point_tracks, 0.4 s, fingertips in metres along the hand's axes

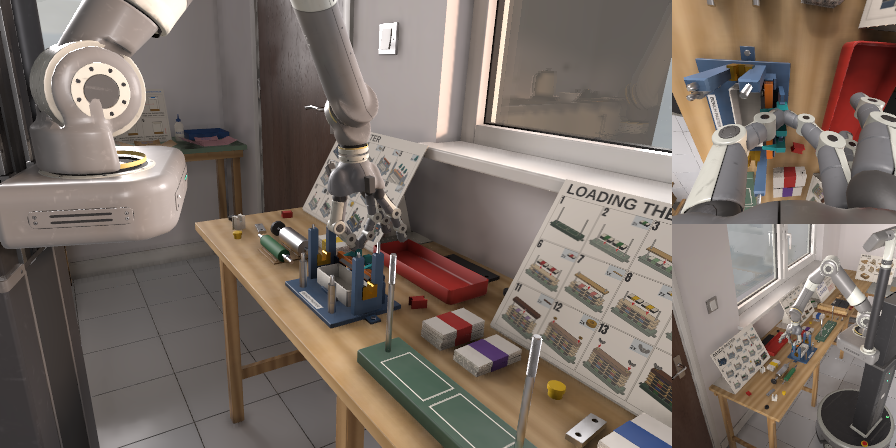R 46 34 1025, 6 93 36, 87 -23 44, 0, tips 0 -10 175, 30 94 176, 0 6 177, -30 95 176. Base. Camera 463, 2 -95 -32
0: (354.0, 184.9, 0.981)
1: (352.6, 240.0, 1.020)
2: (360.6, 237.8, 1.029)
3 thumb: (0.000, -0.010, 0.175)
4 index: (0.030, 0.094, 0.176)
5 middle: (0.000, 0.006, 0.177)
6 ring: (-0.030, 0.095, 0.176)
base: (0.000, 0.000, 0.000)

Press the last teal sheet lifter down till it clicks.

0: (354.3, 181.1, 0.979)
1: (352.7, 236.5, 1.018)
2: (360.7, 234.3, 1.027)
3 thumb: (0.000, 0.011, 0.164)
5 middle: (0.000, -0.027, 0.157)
